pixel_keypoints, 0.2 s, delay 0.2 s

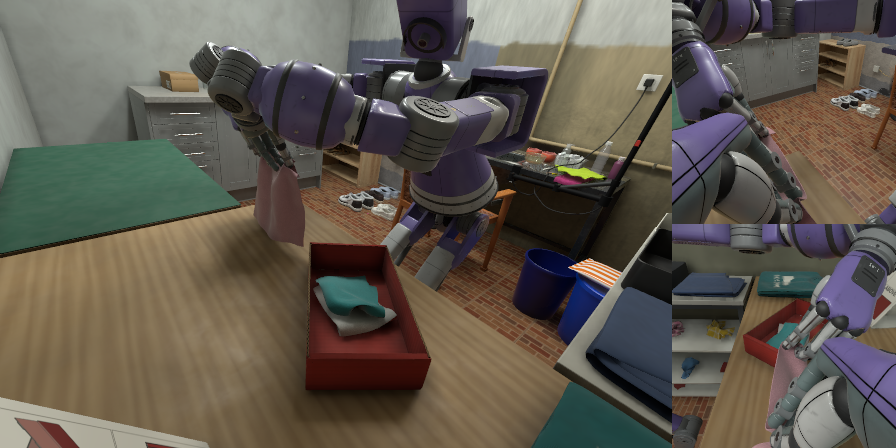R -164 -188 754, 37 68 63, 37 52 -77, 0, tips 12 37 124, 21 49 125, 3 49 125, -13 47 122. L -107 -138 667, 37 67 64, 43 49 -76, 0, tips 16 -37 125, 23 -50 126, 4 -50 125, -13 -47 122. Base. Camera 406, 8 -88 -46

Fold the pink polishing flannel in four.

R408318511442374514444378515t505519493i499488496m501495497r500500500 L425331515464395518460391517t501479492i497512495m501504498r500500500 B500500500
